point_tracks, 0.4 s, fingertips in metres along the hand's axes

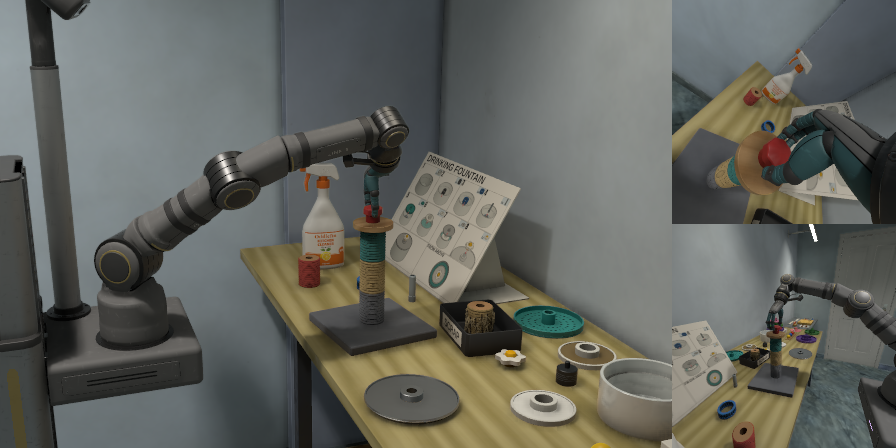R 77 -32 1692, 0 96 28, -10 -28 96, 38, tips 13 13 105, 18 64 106, 3 63 106. Base. Camera 722, 0 -96 -28
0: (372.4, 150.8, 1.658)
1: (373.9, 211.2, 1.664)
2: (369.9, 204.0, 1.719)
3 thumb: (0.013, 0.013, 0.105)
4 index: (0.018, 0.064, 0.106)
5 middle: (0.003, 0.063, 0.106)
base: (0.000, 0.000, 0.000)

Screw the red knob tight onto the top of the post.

0: (372.6, 151.2, 1.659)
1: (368.7, 210.1, 1.676)
2: (375.2, 205.7, 1.709)
3 thumb: (0.014, 0.031, 0.101)
4 index: (0.017, 0.051, 0.103)
5 middle: (0.003, 0.057, 0.104)
